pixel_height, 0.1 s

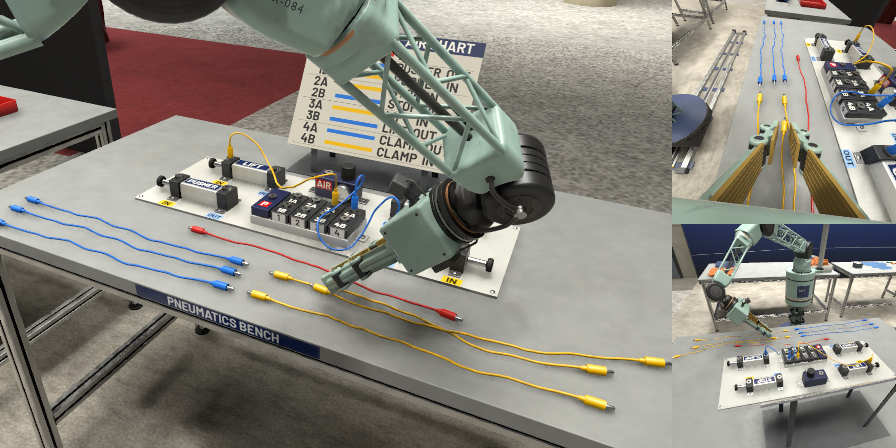R 24 514 737, -60 70 38, 53 0 85, 21. Camera 567, 1 49 87, 100 -3 0

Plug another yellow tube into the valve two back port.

R329275042500499500500
